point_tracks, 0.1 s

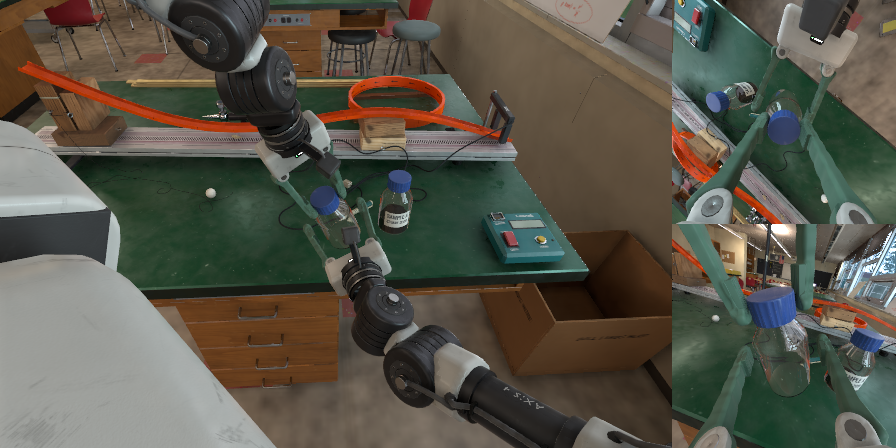R 0 -8 704, -26 -59 77, 89 -45 -4, 100. L -22 -45 635, 29 50 81, -82 58 -7, 45. Camera 587, 0 -72 -69
0: (353.5, 259.7, 0.612)
1: (308.0, 232.8, 0.706)
2: (362.6, 205.3, 0.701)
10: (297.0, 152.4, 0.537)
11: (307.4, 207.9, 0.633)
12: (337.6, 186.8, 0.637)

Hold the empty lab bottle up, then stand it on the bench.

0: (352.9, 258.7, 0.613)
1: (307.5, 232.1, 0.708)
2: (362.0, 204.6, 0.703)
10: (296.8, 152.1, 0.536)
11: (309.7, 206.1, 0.632)
12: (335.3, 188.1, 0.636)
